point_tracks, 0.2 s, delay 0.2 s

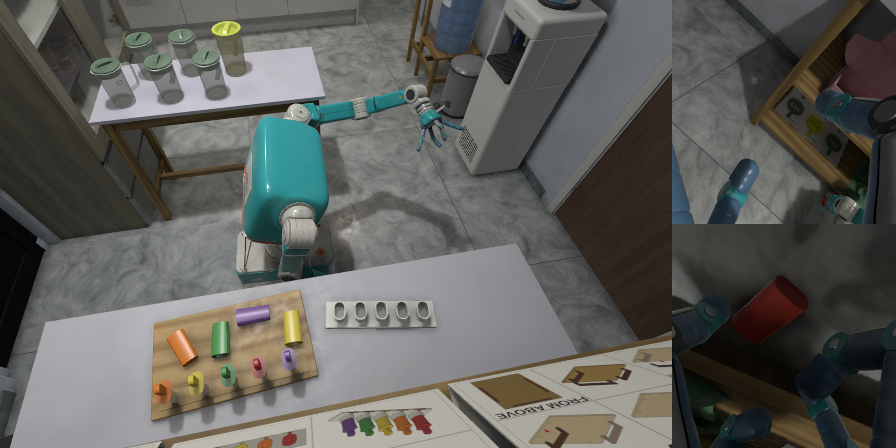R 22 473 1664, -15 87 47, 95 26 -18, 56, tips 0 -49 124, 19 0 91, 0 20 124, -19 0 91. L 408 -319 1384, 44 89 -9, 1 -11 -99, 54, tips 0 34 123, 95 0 110, 0 -33 123, -95 0 110. Base. Camera 1732, 0 -57 -82
0: (343.8, 305.1, 1.607)
1: (332.0, 322.3, 1.671)
2: (347.5, 327.3, 1.657)
3: (0.000, -0.049, 0.124)
4: (0.019, 0.000, 0.091)
5: (0.000, 0.020, 0.124)
6: (-0.019, 0.000, 0.091)
10: (426.0, 113.6, 1.395)
11: (443.4, 137.1, 1.347)
12: (437.6, 143.6, 1.420)
13: (0.000, 0.034, 0.123)
14: (0.095, 0.000, 0.110)
15: (0.000, -0.033, 0.123)
16: (-0.095, 0.000, 0.110)
base: (0.000, 0.000, 0.000)

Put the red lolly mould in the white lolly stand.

0: (343.9, 306.4, 1.613)
1: (332.0, 323.6, 1.676)
2: (347.5, 328.7, 1.662)
3: (0.000, -0.049, 0.123)
5: (0.000, 0.019, 0.124)
10: (426.0, 113.6, 1.395)
11: (443.5, 137.1, 1.347)
12: (437.6, 143.6, 1.421)
14: (0.097, 0.000, 0.108)
15: (0.000, -0.034, 0.124)
16: (-0.097, 0.000, 0.108)
